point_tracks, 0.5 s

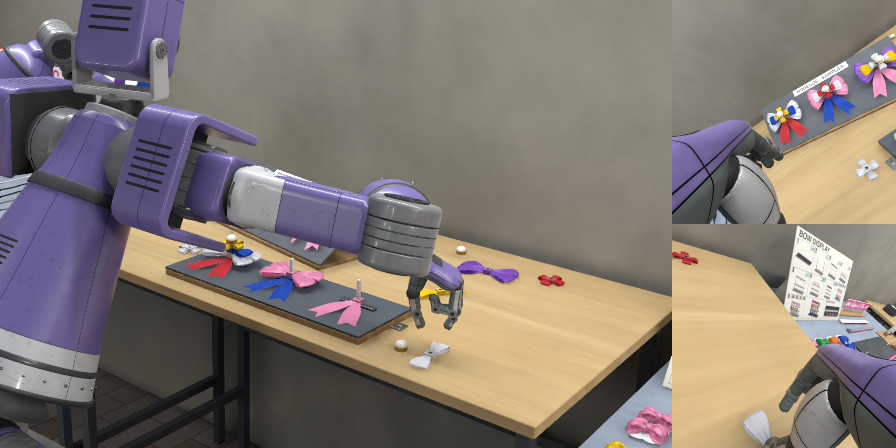R 162 159 1524, -3 93 35, 100 4 -3, 17, tips 15 24 124, 15 69 125, 6 44 74, -10 41 66. L -454 -181 1887, -3 95 32, -62 23 -75, 96, tips 15 12 123, 21 -106 124, 4 -106 125, -13 -107 122. Base. Camera 690, 3 -95 -32
0: (438.7, 252.6, 1.482)
1: (422.5, 319.7, 1.525)
2: (445.2, 320.6, 1.524)
3: (0.015, 0.024, 0.124)
4: (0.015, 0.069, 0.125)
5: (0.006, 0.044, 0.074)
6: (-0.010, 0.041, 0.066)
10: (108.4, 74.8, 1.849)
11: (88.1, 138.6, 1.844)
12: (133.7, 129.3, 1.931)
13: (0.015, 0.012, 0.123)
14: (0.021, -0.106, 0.124)
15: (0.004, -0.106, 0.125)
16: (-0.013, -0.107, 0.122)
base: (0.000, 0.000, 0.000)

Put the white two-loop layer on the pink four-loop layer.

0: (444.5, 264.6, 1.461)
1: (428.5, 333.1, 1.502)
2: (451.4, 334.8, 1.498)
3: (0.016, 0.024, 0.124)
4: (0.015, 0.068, 0.125)
6: (-0.010, 0.041, 0.065)
10: (108.5, 74.8, 1.849)
11: (88.1, 138.6, 1.844)
12: (133.7, 129.4, 1.931)
